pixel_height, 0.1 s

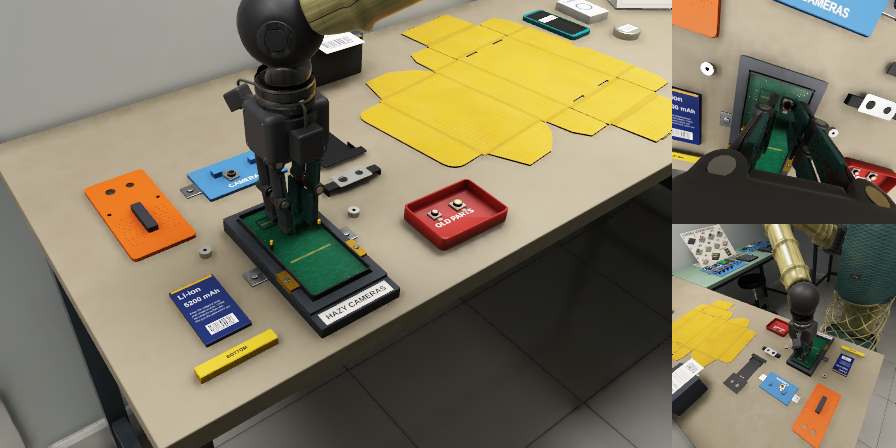R -48 495 621, 1 100 0, 81 -1 59, 20. Base. Camera 536, 1 64 77, 100 -1 0

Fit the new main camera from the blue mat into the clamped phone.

R289202047500500500500 B500500500
